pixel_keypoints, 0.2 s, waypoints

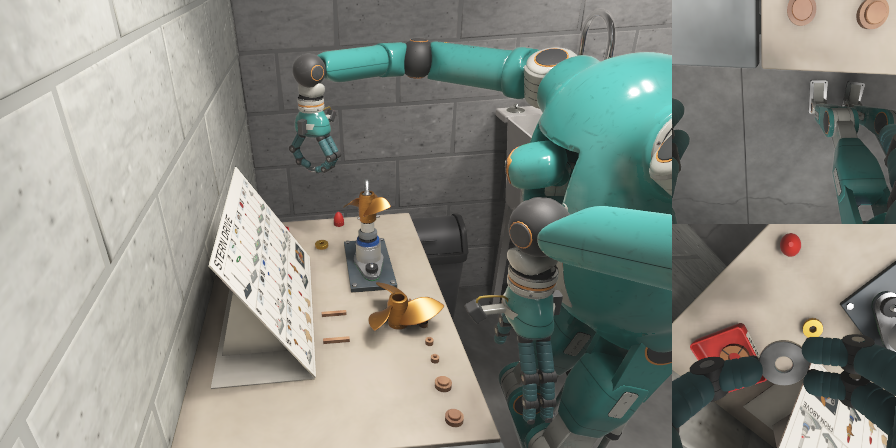R -51 -130 1241, 3 88 47, 83 24 -51, 24, tips 0 -22 129, 12 19 130, -12 19 130. L 260 209 735, 6 88 48, -5 -47 88, 126, tips 0 75 145, 12 -74 147, -12 -74 147. Base. Camera 1453, -5 -88 -47

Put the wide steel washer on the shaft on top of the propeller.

R483329464481404463491407469t500505498i500496499m500495498 L690616500 B500500500
